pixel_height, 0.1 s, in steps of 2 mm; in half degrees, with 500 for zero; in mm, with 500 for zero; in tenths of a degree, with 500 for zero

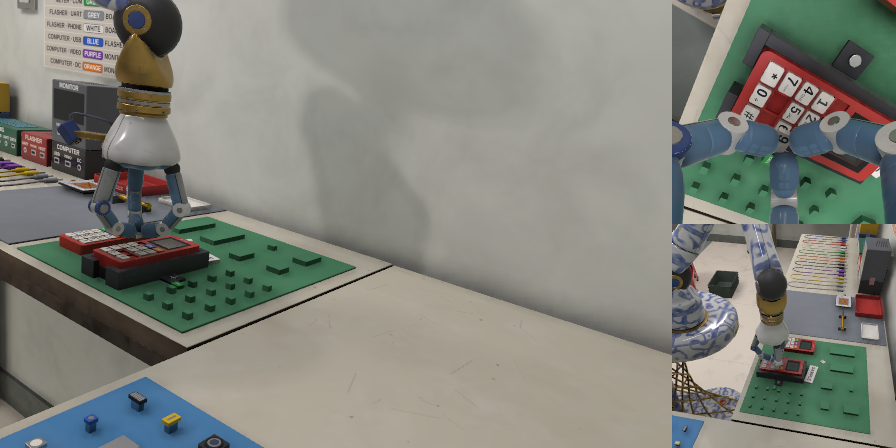R -221 214 664, 0 100 0, 56 0 83, 9, tips 0 -13 133, 11 6 133, -11 6 133. Base. Camera 1122, 3 24 97, 99 -13 0

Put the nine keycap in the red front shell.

R133243450499500499491t500509494i488493491m512493491 B500500500
